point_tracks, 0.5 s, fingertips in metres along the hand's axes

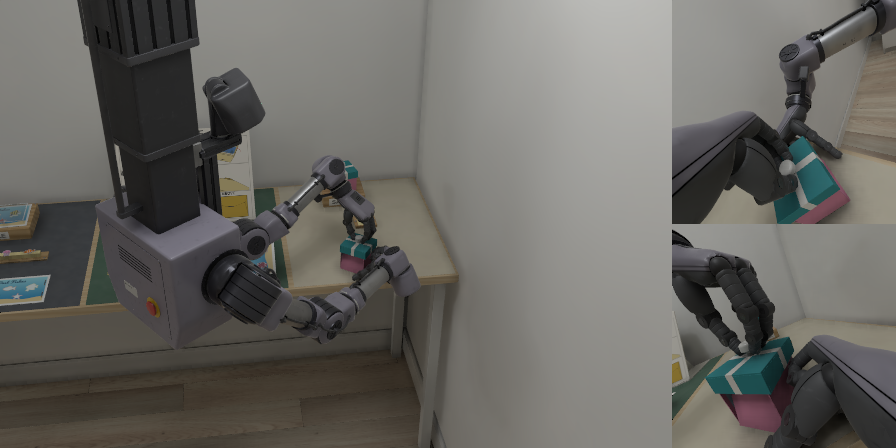R 83 111 2324, -73 17 66, 46 -59 66, 80, tips 10 -19 120, 22 42 64, 5 110 125, -11 38 58, -27 36 56. L 67 39 2291, 4 84 53, -88 -22 42, 14, tips 15 -30 124, 22 -61 125, 5 -58 125, -12 -43 55, -28 -40 51. Base. Camera 2187, 0 -84 -55
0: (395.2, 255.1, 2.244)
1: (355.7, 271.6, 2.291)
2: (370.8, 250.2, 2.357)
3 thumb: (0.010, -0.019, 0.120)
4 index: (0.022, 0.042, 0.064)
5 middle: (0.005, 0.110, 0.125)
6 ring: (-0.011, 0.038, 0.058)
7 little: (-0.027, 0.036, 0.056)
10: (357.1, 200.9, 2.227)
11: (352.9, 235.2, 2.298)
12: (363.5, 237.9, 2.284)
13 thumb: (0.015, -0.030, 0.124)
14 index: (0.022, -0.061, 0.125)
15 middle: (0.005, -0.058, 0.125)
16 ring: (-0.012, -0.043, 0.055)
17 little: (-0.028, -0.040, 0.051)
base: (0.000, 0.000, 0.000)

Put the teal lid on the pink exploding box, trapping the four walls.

0: (416.0, 259.7, 2.211)
1: (375.3, 276.3, 2.257)
2: (390.2, 254.3, 2.323)
3 thumb: (0.010, -0.022, 0.119)
4 index: (0.022, 0.041, 0.063)
6 ring: (-0.011, 0.038, 0.059)
7 little: (-0.027, 0.035, 0.053)
10: (357.1, 202.0, 2.228)
11: (355.2, 236.7, 2.296)
12: (361.4, 238.3, 2.288)
13 thumb: (0.017, -0.043, 0.120)
14 index: (0.021, -0.054, 0.123)
15 middle: (0.005, -0.051, 0.122)
17 little: (-0.027, -0.040, 0.051)
